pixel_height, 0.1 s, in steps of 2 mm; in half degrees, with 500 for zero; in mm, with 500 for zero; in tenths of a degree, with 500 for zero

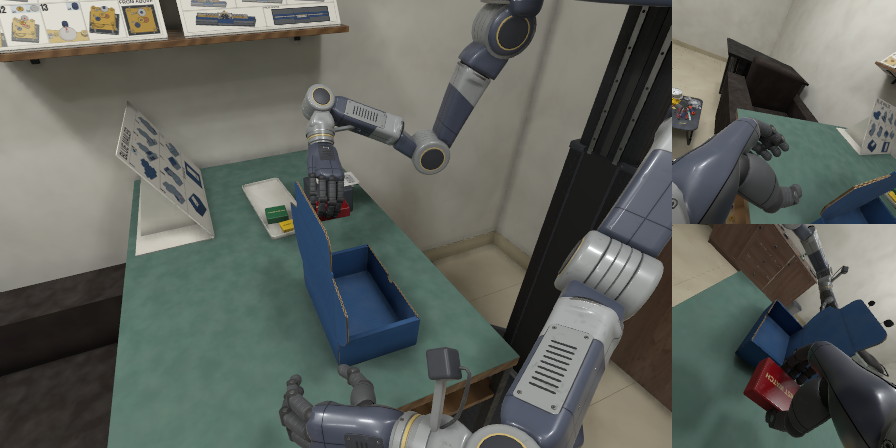R -28 456 727, -13 98 -16, 30 -11 -95, 50, tips 15 14 124, 21 78 125, 4 79 125, -13 79 122, -27 75 109. L -30 444 285, -30 43 86, 95 0 33, 48, tips 15 -15 124, 21 -78 126, 4 -78 125, -13 -79 121, -28 -81 109. Base. Camera 1387, -1 57 82, 100 2 0

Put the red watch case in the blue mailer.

R337220464499498499485t500525495i500487498m500492499r501496499l500501500 L320378471500500500501t500500500i500500500m500500500r500500500l501500500 B500500500
